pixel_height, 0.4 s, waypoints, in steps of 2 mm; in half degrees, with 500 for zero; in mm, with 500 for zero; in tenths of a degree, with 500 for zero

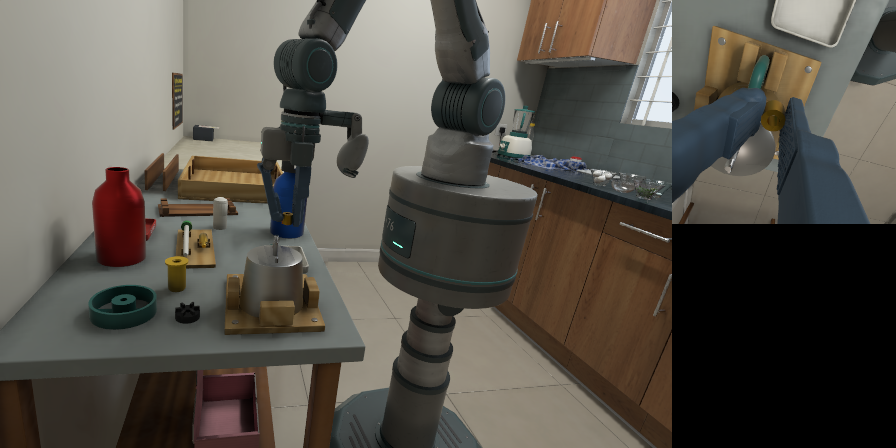R -51 212 667, 0 100 1, 97 0 25, 16. Base. Camera 1171, 4 31 95, 99 -12 0

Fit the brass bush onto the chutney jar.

R283218488499500499491 B500500500
